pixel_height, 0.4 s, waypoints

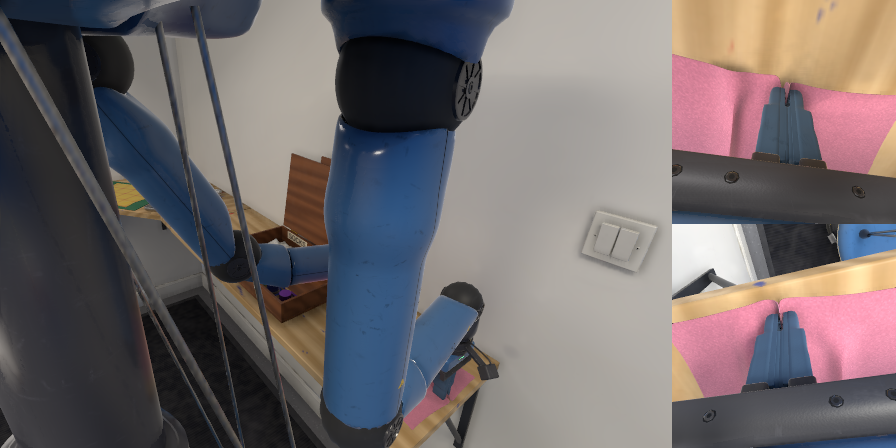R 253 614 554, 0 100 0, -78 0 -63, 2. L 115 614 718, 1 100 0, 78 0 63, 2. Base. Camera 627, 2 40 91, 100 -5 0

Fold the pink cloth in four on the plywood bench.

R441388016500500500501 L368332015500500500501 B500500500
